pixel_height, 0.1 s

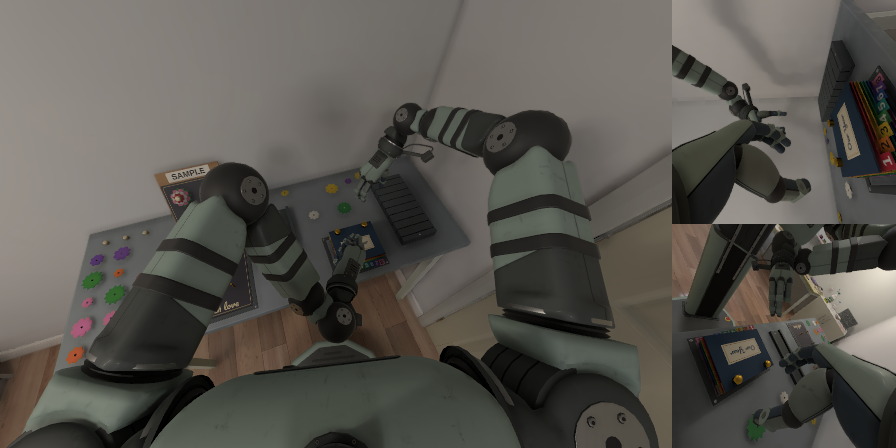R 101 506 431, -1 100 0, -79 -1 -62, 61, tips 12 2 104, 20 76 105, 5 76 105, -8 34 55. L 22 536 263, -29 62 73, -64 44 -63, 47, tips 12 -10 104, 20 -68 105, 6 -69 105, -9 -34 55. Base. Head -6 57. Camera 685, 0 84 54, 100 0 0

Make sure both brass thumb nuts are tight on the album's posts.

done
